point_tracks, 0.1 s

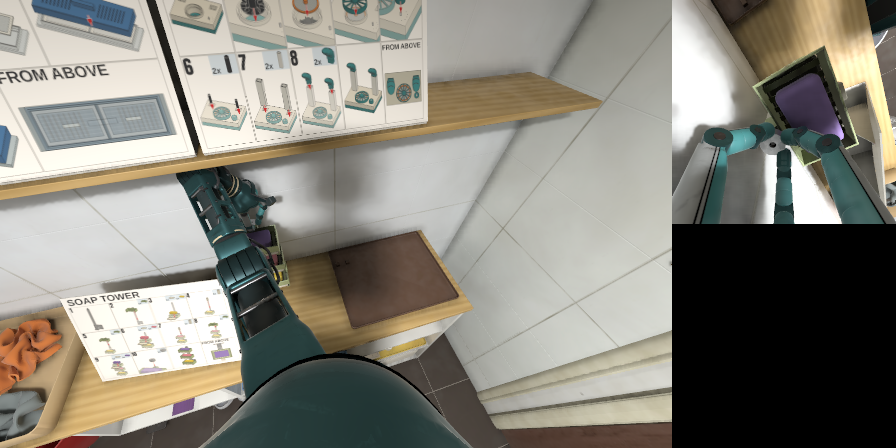R -261 5 746, 0 67 74, -68 54 -49, 17, tips 0 -21 150, 4 2 149, -21 12 151. Base. Head 1 49. Camera 1679, 0 -66 -75
0: (239.1, 195.1, 0.657)
1: (255.7, 221.3, 0.755)
2: (245.5, 227.8, 0.737)
3: (0.000, -0.021, 0.150)
4: (0.004, 0.002, 0.149)
5: (-0.021, 0.012, 0.151)
base: (0.000, 0.000, 0.000)
head: (0.017, 0.850)

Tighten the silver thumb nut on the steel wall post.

0: (238.4, 192.8, 0.662)
1: (255.2, 219.2, 0.759)
2: (244.7, 224.8, 0.743)
3: (0.000, 0.004, 0.136)
4: (-0.024, -0.014, 0.122)
5: (0.013, -0.008, 0.127)
head: (0.020, 0.850)
